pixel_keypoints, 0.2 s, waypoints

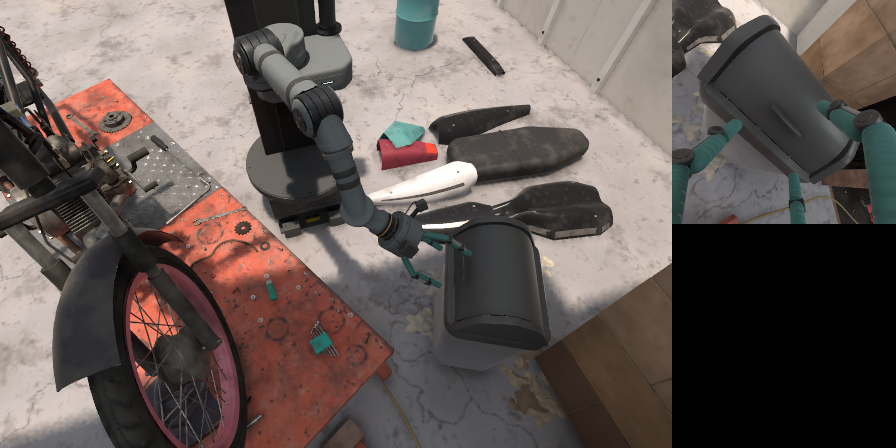R 294 99 973, 82 44 36, 54 -39 -75, 115. Base. Camera 1143, -4 -57 -82

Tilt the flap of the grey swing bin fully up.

R579527503596566495630546511 B500500500
